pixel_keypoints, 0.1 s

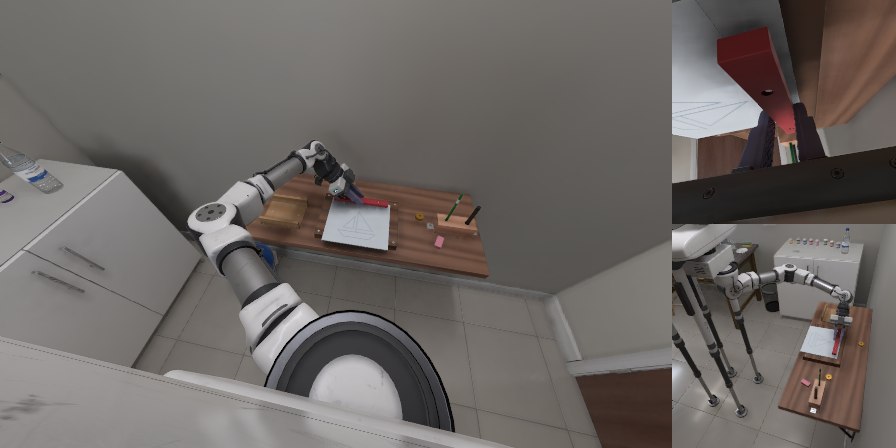R 83 -89 785, 68 55 48, 19 -78 60, 21. Base. Camera 626, 0 -61 -79

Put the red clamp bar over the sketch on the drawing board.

R499432509522467517522461501 B500500500
